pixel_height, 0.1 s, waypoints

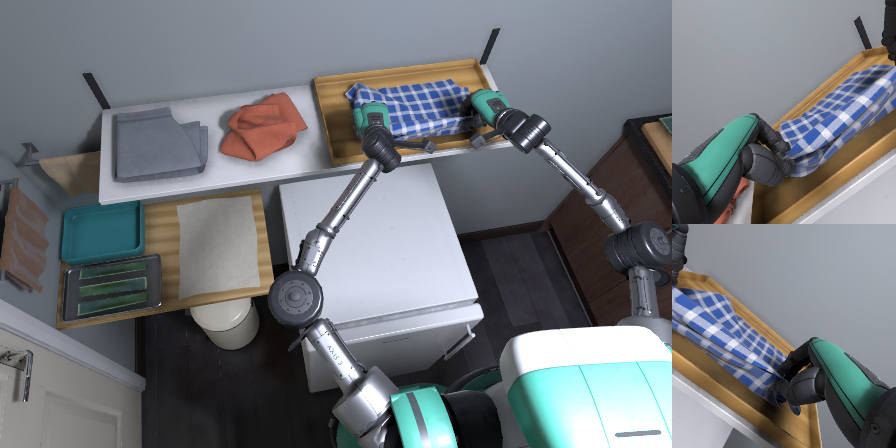R 354 870 765, -12 92 38, -30 -40 87, 1, tips 16 40 124, 21 55 125, 4 55 125, -13 51 122, -28 52 109. L 126 871 724, -2 92 40, 5 40 -92, 0, tips 16 -34 124, 22 -49 125, 4 -50 126, -12 -47 121, -28 -49 109. Base. Camera 1360, 4 88 47, 100 -4 0

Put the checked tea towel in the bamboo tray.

R466122483493500498499t500509497i500496498m500497499r500500500l500500500 L374133482492500499500t500490497i499507497m499502498r500499500l500500500 B499500500
